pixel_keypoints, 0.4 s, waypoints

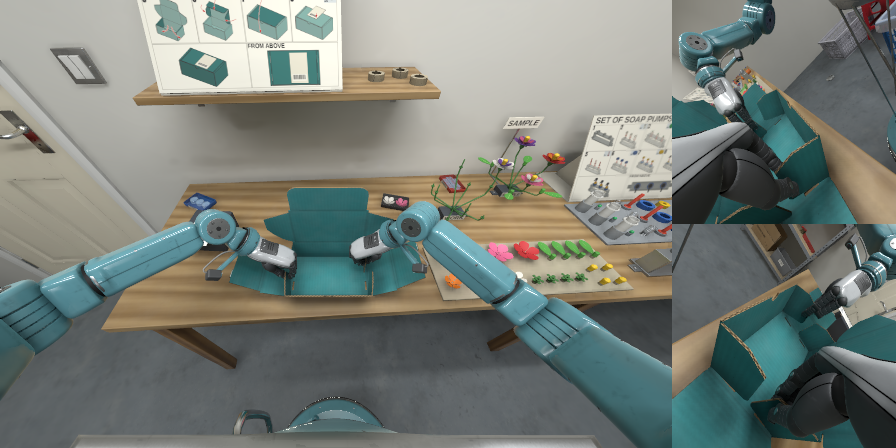R 82 103 628, 10 46 88, -99 5 9, 0, tips 16 41 124, 21 53 125, 6 52 124. L -131 136 593, 6 65 76, -100 6 2, 0, tips 16 -44 124, 16 -55 125, 6 -45 63. Base. Head 0 48. Camera 585, 0 -67 -74

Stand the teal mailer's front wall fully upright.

R529531507532555505524555505t501538477i498476487m499490495 L434525561446573523454572522t505463477i508537476m500500500 B500500500 E500499
